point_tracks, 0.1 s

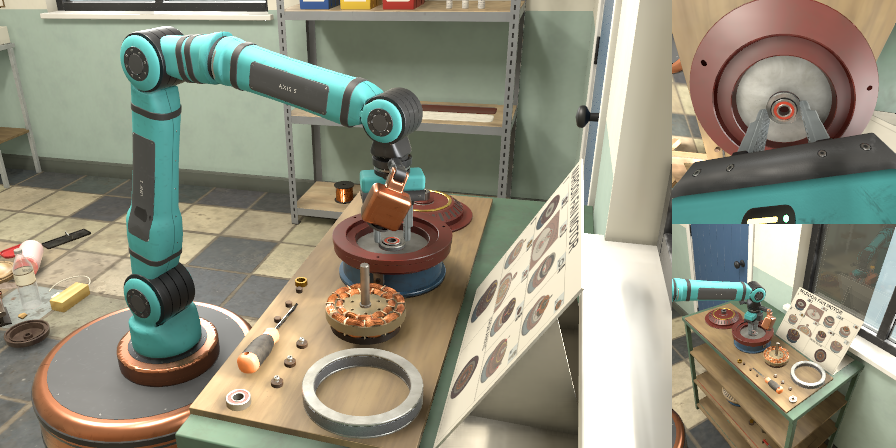R 103 19 1227, 3 91 42, 100 -5 3, 44. Base. Camera 620, -4 -91 -41
0: (391.1, 171.9, 1.177)
1: (373.8, 234.1, 1.226)
2: (408.1, 232.2, 1.228)
base: (0.000, 0.000, 0.000)

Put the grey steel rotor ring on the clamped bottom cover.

0: (391.4, 160.9, 1.152)
1: (374.1, 224.9, 1.201)
2: (409.2, 223.1, 1.203)
